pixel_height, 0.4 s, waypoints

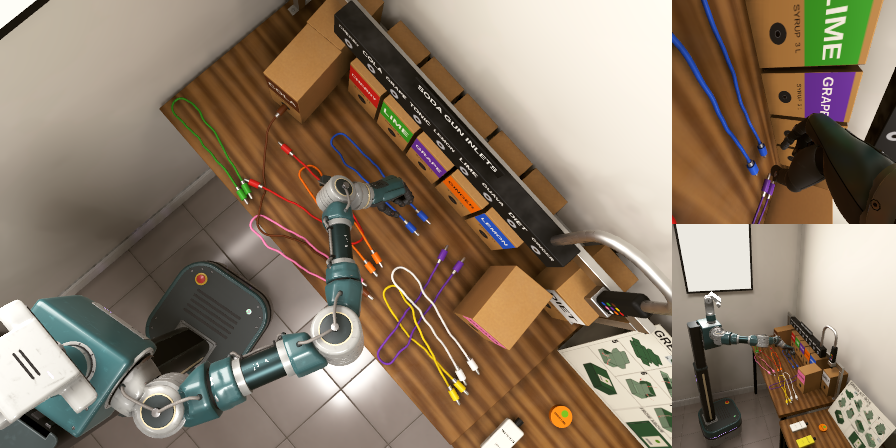R 174 1259 151, 54 70 -48, 67 0 75, 16, tips 15 25 124, 15 69 125, 7 43 74, -10 41 66, -21 40 59. Base. Camera 1338, 1 100 9, 100 -1 0

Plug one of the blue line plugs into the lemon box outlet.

R417208042500511500501t500500500i500500500m500500500r500500499l499500499 B500500500
